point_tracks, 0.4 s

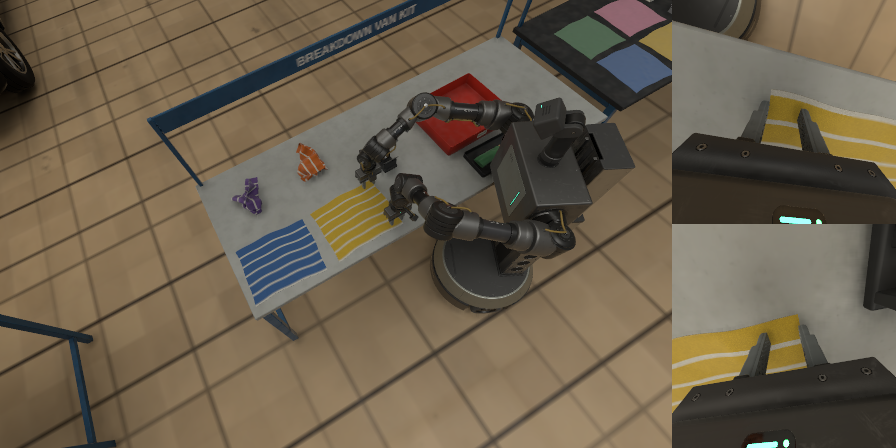R 151 -188 1638, 9 45 89, 86 -48 15, 40. L 264 -19 1542, 9 44 89, -86 48 -15, 40. Base. Camera 1407, -9 -45 -89
0: (367.2, 167.5, 1.532)
1: (362.0, 185.6, 1.634)
2: (373.0, 179.6, 1.643)
10: (397.1, 205.3, 1.435)
11: (389.5, 222.0, 1.537)
12: (401.1, 215.4, 1.547)
base: (0.000, 0.000, 0.000)

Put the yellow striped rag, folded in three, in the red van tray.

0: (367.3, 168.4, 1.537)
1: (362.1, 186.4, 1.639)
2: (373.1, 180.4, 1.649)
10: (397.1, 206.0, 1.440)
11: (389.5, 222.6, 1.542)
12: (401.0, 216.0, 1.552)
